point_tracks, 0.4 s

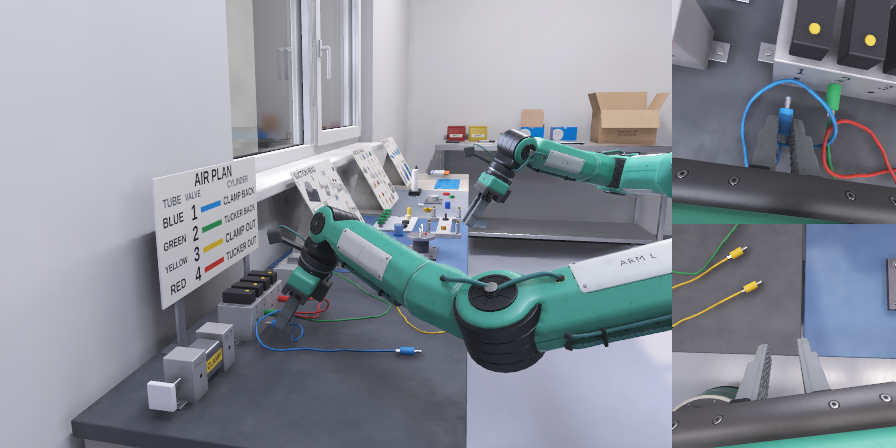R 329 -9 1305, -50 84 21, 6 -21 98, 28. L -99 181 999, -47 83 29, 23 -20 95, 13. Camera 430, -1 -98 -21
0: (495.3, 177.5, 1.279)
1: (469.9, 221.3, 1.281)
2: (466.3, 217.3, 1.328)
10: (311.7, 267.7, 0.964)
11: (285.4, 315.8, 1.015)
12: (279.8, 322.2, 0.984)

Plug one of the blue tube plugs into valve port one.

0: (495.4, 177.5, 1.279)
1: (469.9, 221.3, 1.282)
2: (466.3, 217.3, 1.328)
10: (311.0, 266.7, 0.967)
11: (282.2, 314.9, 1.012)
12: (278.7, 318.8, 0.993)
